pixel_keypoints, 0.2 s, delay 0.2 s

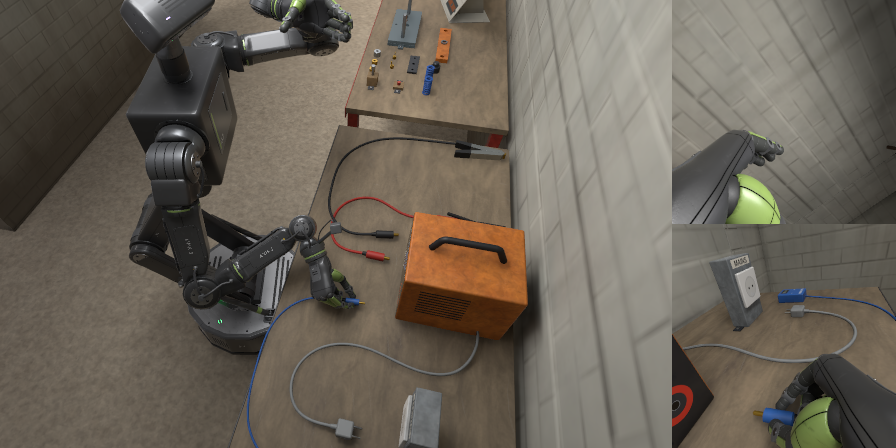R 38 195 1068, 69 56 46, -23 77 -59, 1, tips 16 35 123, 17 59 124, 7 43 67, -10 40 59, -21 40 54. L -39 -380 793, 6 75 -66, -99 10 1, 96, tips 15 12 123, 21 -106 124, 4 -106 125, -13 -107 122, -28 -104 102. Camera 1848, -1 -60 -80

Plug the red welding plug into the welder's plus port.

R481589499515619497513626502t500499500i500501500m500500500r500500500l500500500 L477165499448206499509196499
